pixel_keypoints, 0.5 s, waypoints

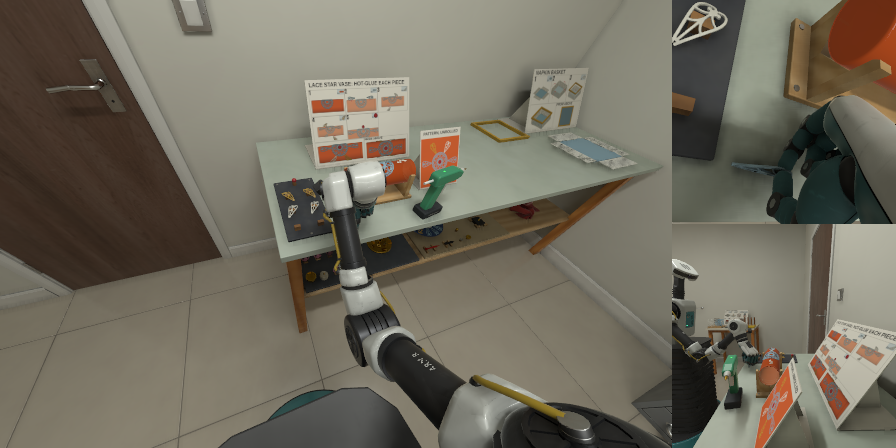R 55 6 668, 1 81 59, 5 -59 81, 0, tips 17 37 106, 19 51 108, 7 43 69, -10 41 61, -22 40 55. Base. Camera 506, 6 -67 -74

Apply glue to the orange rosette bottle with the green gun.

R518444511516501504516493515t500494499i499512500m500500504r500500502l500500502
